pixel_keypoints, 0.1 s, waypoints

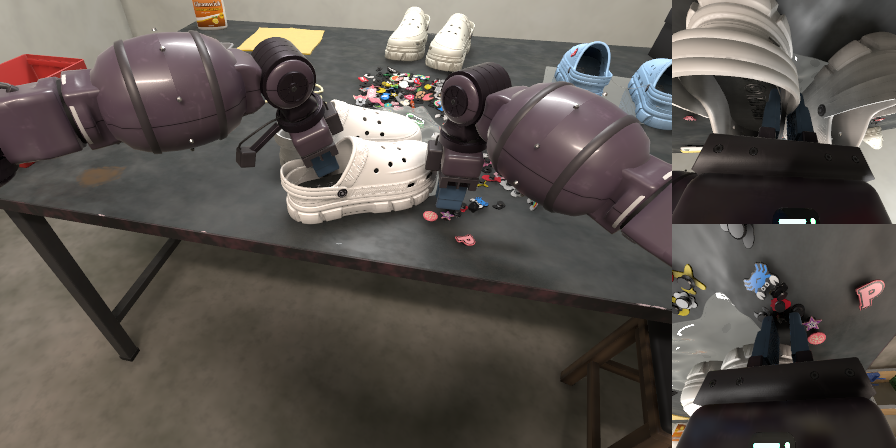R 185 -45 612, 1 73 68, -17 67 -72, 17. L -19 -102 613, 29 51 81, -30 -75 58, 12. Camera 403, 0 -73 -68

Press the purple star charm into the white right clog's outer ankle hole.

R628361502610451496611466507 L461325501486401496489413508
